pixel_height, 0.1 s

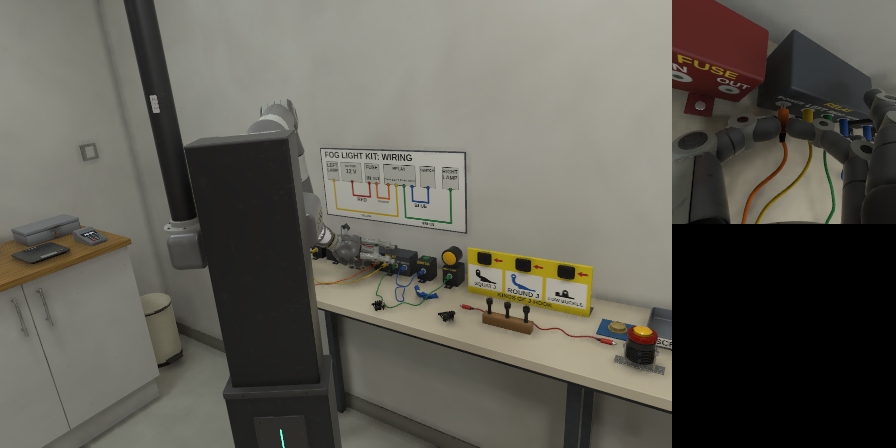R 68 691 1597, 72 62 31, 68 -53 -51, 4, tips 0 -16 158, 30 93 177, 0 12 161, -30 94 177. Base. Camera 733, -3 31 95, 99 10 0

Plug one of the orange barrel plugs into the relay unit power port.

R373261042500500500496t500512492i500500500m500481489r500501499 B500500500
